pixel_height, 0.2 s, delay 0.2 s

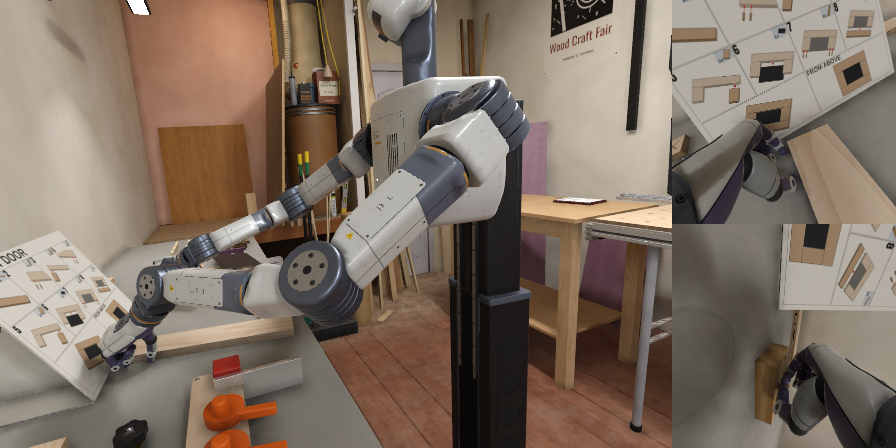R -580 349 1047, -44 58 69, -84 0 -54, 0, tips 17 35 106, 19 54 108, 6 43 72, -10 40 64, -21 39 57. L -443 371 644, -7 94 33, 98 0 20, 18, tips 15 -24 124, 15 -70 125, 6 -43 74, -10 -40 66, -22 -39 59. Base. Camera 386, -1 18 98, 100 8 0

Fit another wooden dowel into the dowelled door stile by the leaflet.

R163274071498500499501t501504499i501496498m500500496r500500496l501501496 L136359014500500500502t499502500i500500500m500500500r500500499l500500500 B500500500
